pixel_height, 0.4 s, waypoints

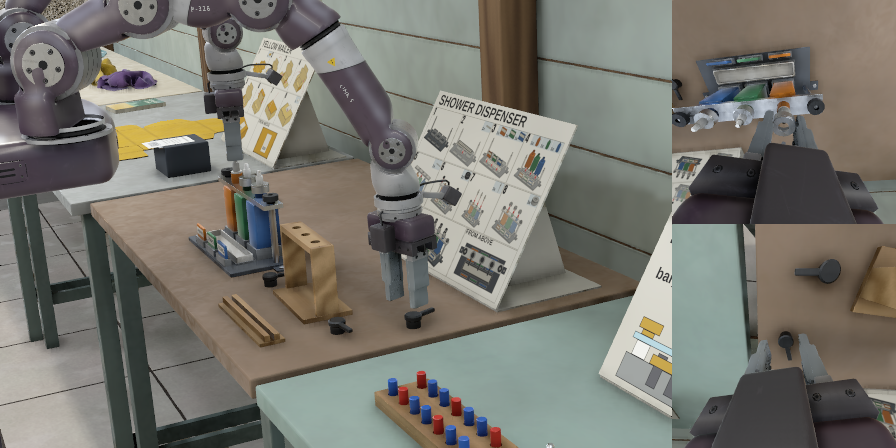R 61 561 1538, 2 100 1, -63 1 78, 42. L -223 441 2048, 0 100 0, -11 0 99, 30. Base. Camera 615, -2 28 96, 100 7 0

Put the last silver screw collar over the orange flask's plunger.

R406293054500500499500 L234159157500500500470 B500500500
